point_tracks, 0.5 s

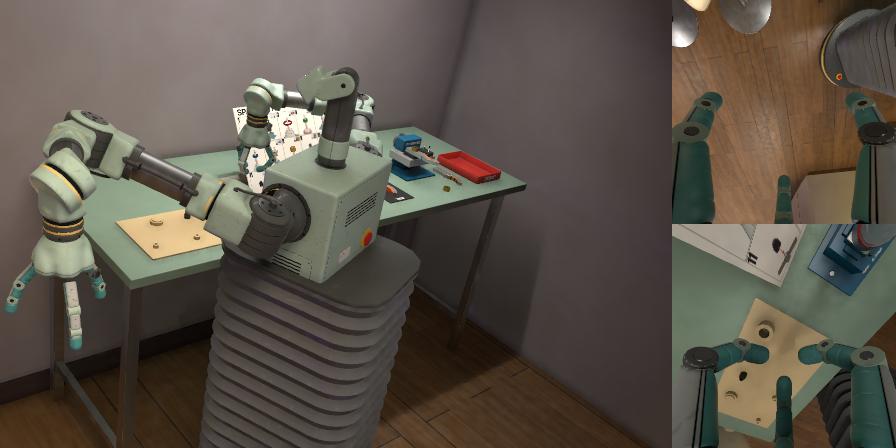R -256 -158 2113, -19 86 47, 62 47 -62, 36, tips 0 -26 133, 22 13 132, -22 13 133. L -450 146 1173, -17 88 45, 47 -33 82, 142, tips 0 82 147, 71 -41 147, -71 -41 147. Base. Camera 987, 18 -88 -45
0: (254.1, 132.6, 2.056)
1: (243.7, 165.8, 2.130)
2: (253.9, 173.8, 2.095)
3: (0.000, -0.026, 0.133)
4: (0.022, 0.013, 0.132)
5: (-0.022, 0.013, 0.133)
10: (62.2, 248.5, 1.119)
11: (98.4, 291.3, 1.239)
12: (21.4, 333.6, 1.106)
13: (0.000, 0.082, 0.147)
14: (0.071, -0.041, 0.147)
15: (-0.071, -0.041, 0.147)
base: (0.000, 0.000, 0.000)

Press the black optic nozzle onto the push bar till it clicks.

0: (207.5, 149.4, 2.004)
1: (198.6, 183.3, 2.077)
2: (208.3, 191.6, 2.042)
4: (0.022, 0.013, 0.133)
10: (62.0, 248.7, 1.119)
11: (98.2, 291.4, 1.239)
12: (21.2, 333.7, 1.106)
